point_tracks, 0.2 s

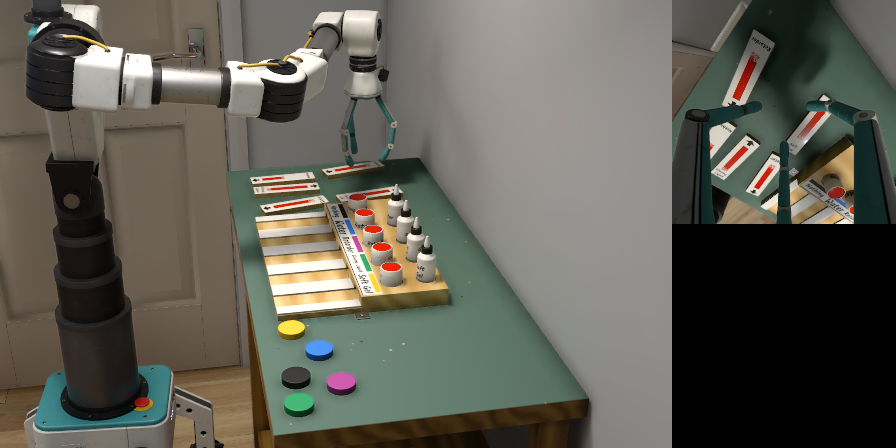R 60 -155 2112, 1 90 43, 39 39 -83, 74, tips 0 -43 199, 38 22 200, -38 22 199. Base. Camera 842, -1 -90 -43
0: (361.8, 104.3, 2.061)
1: (353.1, 148.2, 2.151)
2: (370.3, 161.8, 2.073)
3: (0.000, -0.043, 0.199)
4: (0.038, 0.022, 0.200)
5: (-0.038, 0.022, 0.199)
base: (0.000, 0.000, 0.000)

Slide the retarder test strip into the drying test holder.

0: (361.9, 104.5, 2.059)
1: (353.1, 148.3, 2.150)
2: (370.4, 162.1, 2.072)
3: (0.000, -0.043, 0.200)
4: (0.037, 0.022, 0.200)
5: (-0.038, 0.021, 0.200)
base: (-0.017, 0.045, 0.000)
